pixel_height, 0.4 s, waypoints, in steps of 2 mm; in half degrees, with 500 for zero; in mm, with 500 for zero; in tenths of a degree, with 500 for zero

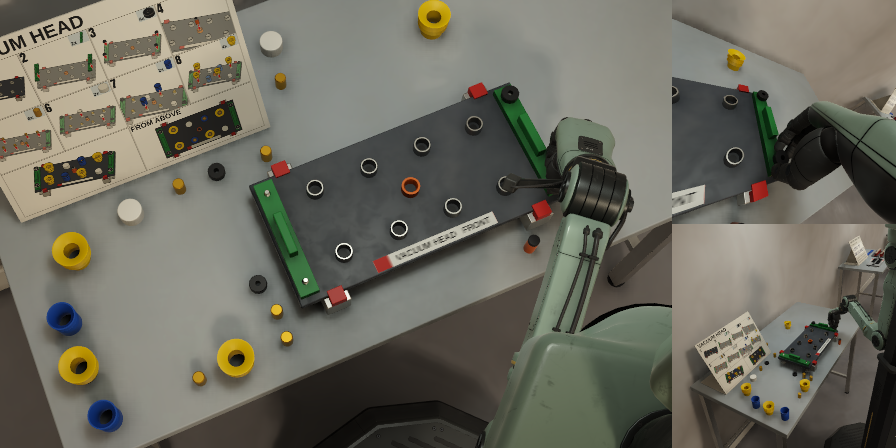R 341 1315 540, 0 100 0, 29 0 96, 18, tips 19 35 149, 31 73 150, 8 73 150, -13 52 68. Base. Camera 2245, 1 94 33, 100 -1 0

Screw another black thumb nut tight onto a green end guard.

R556172464500550499485t503514497i498491497m500493497r500499500 B500500500
